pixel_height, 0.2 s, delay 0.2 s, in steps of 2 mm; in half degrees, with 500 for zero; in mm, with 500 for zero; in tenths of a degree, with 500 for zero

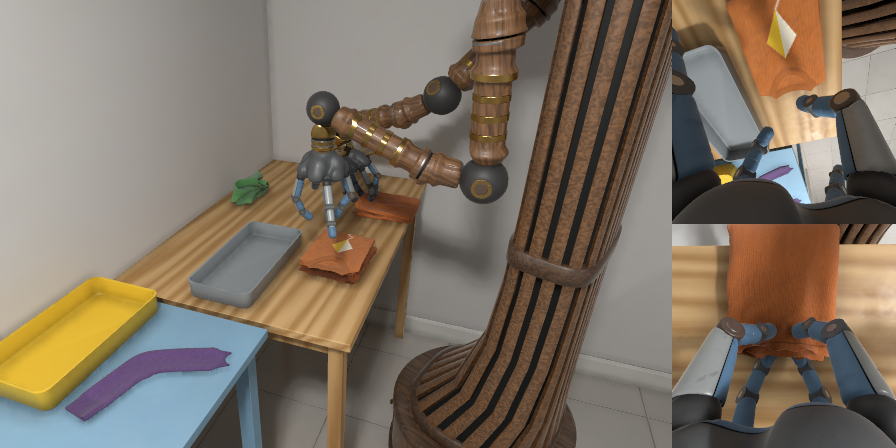R 125 737 1608, 42 90 -16, -84 31 -45, 38, tips 0 -29 179, 29 0 179, 0 29 179, -29 0 179. L -24 587 1169, 1 100 0, 98 -1 19, 54, tips 0 37 179, 146 0 157, 0 -37 178, -142 0 161. Base. Camera 1580, 1 47 88, 100 -2 0

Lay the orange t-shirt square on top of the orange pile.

R364195422504500509514t500494500i507500500m500507500r493500500 L322212497500500500501t500500500i500500500m500500500r496500496 B500500500
